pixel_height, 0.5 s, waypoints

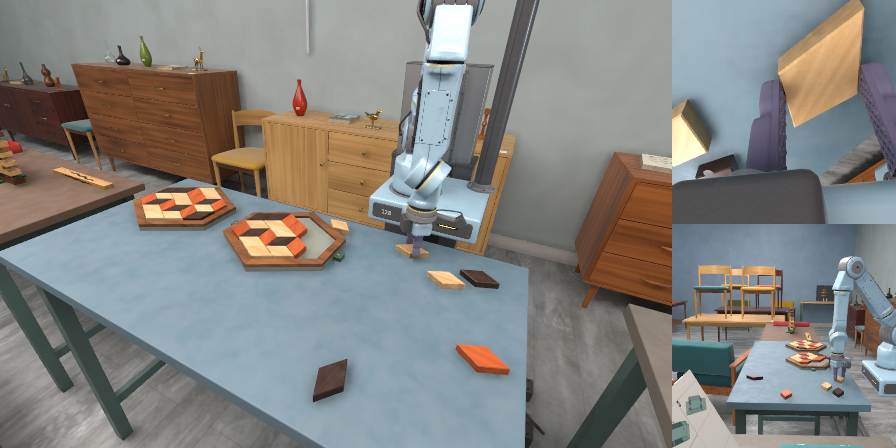R 203 443 672, 1 100 0, -10 0 99, 41. Base. Camera 469, 1 49 87, 100 -2 0

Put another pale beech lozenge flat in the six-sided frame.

R410237057500500500491 B500500500
